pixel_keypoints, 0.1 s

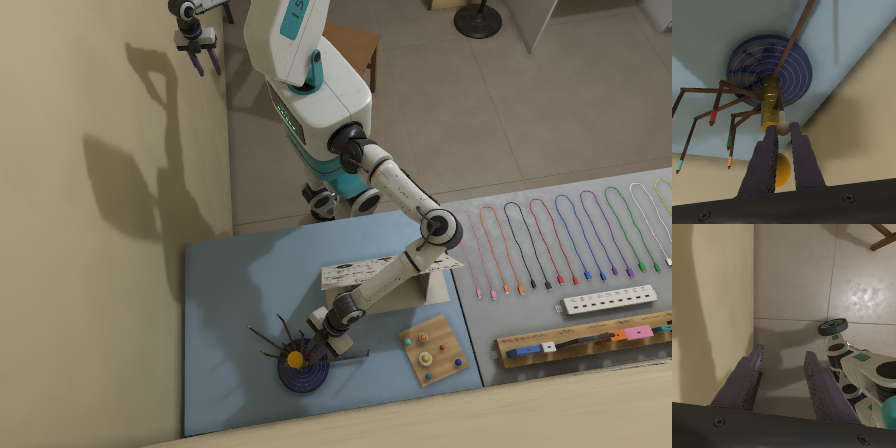R -460 -557 1472, 5 41 91, 100 -7 -3, 52. L -73 384 1170, -39 67 62, 64 69 -34, 16. Base. Camera 1395, -5 -41 -91

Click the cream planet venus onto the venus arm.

R362231500 L491664500477699502472691497 B500500500
